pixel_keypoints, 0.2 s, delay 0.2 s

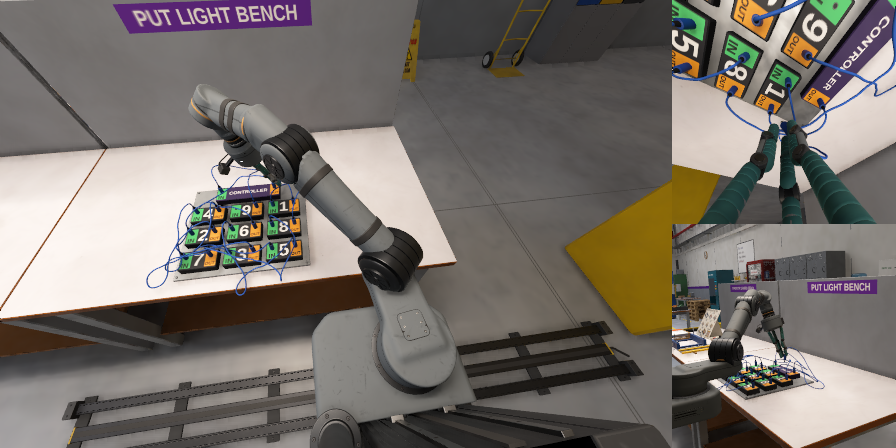R -199 -150 793, 26 37 89, -96 -2 29, 16. Base. Head -8 55. Camera 710, 0 -57 -82

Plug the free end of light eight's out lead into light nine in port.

R384420466409444487402440480 B500500500 E499500
